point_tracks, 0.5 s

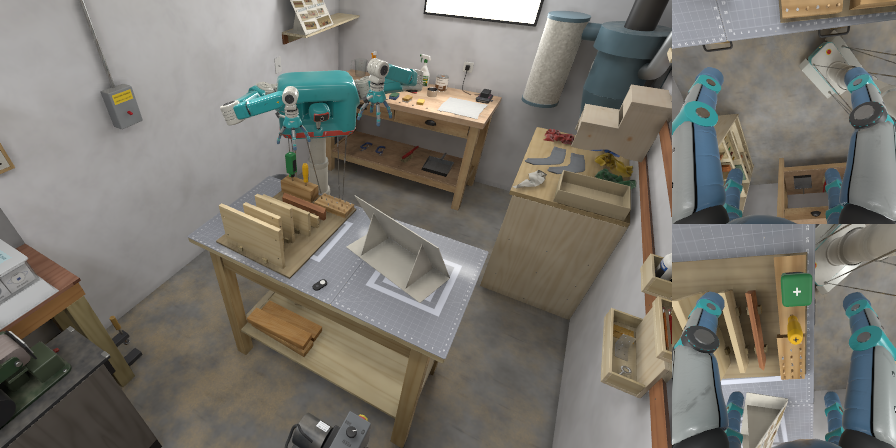R -199 -392 1792, 0 77 64, 99 -10 12, 126, tips 0 -72 123, 72 0 124, 0 72 124, -72 0 124. L 176 -485 1721, 0 77 64, -99 9 -11, 126, tips 0 73 123, 73 0 123, 0 -73 123, -73 0 123. Base. Camera 2123, 0 -77 -63
0: (291.0, 115.6, 1.715)
1: (277.2, 140.9, 1.783)
2: (308.3, 138.7, 1.801)
3: (0.000, -0.072, 0.123)
4: (0.072, 0.000, 0.124)
5: (0.000, 0.072, 0.124)
6: (-0.072, 0.000, 0.124)
10: (375.7, 89.6, 1.645)
11: (357.9, 116.9, 1.713)
12: (389.5, 115.0, 1.729)
13: (0.000, 0.073, 0.123)
14: (0.073, 0.000, 0.123)
15: (0.000, -0.073, 0.123)
16: (-0.073, 0.000, 0.123)
base: (0.000, 0.000, 0.000)

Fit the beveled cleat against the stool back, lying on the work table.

0: (284.9, 123.5, 1.678)
1: (274.2, 152.3, 1.723)
2: (299.8, 143.8, 1.784)
3: (0.000, -0.065, 0.123)
4: (0.064, 0.000, 0.123)
5: (0.000, 0.064, 0.123)
6: (-0.064, 0.000, 0.123)
10: (375.7, 89.4, 1.646)
11: (358.0, 116.7, 1.714)
12: (389.6, 114.9, 1.730)
